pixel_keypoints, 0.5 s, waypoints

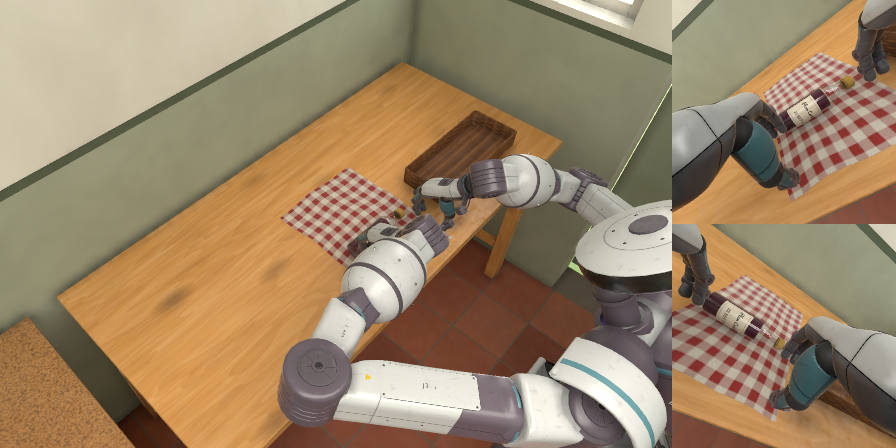R 271 -20 1535, -1 63 77, -72 -54 44, 65, tips 22 15 154, 30 100 155, 6 100 155. L 126 96 1437, -2 64 77, 71 55 -43, 74, tips 22 -11 153, 30 -105 155, 6 -105 155. Base. Camera 1246, 0 -64 -77

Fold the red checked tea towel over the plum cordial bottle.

R600452510604505510583483508t500507500i500495500m500497499 L549517510558573511534546508t500495500i500504500m500505500 B500500500
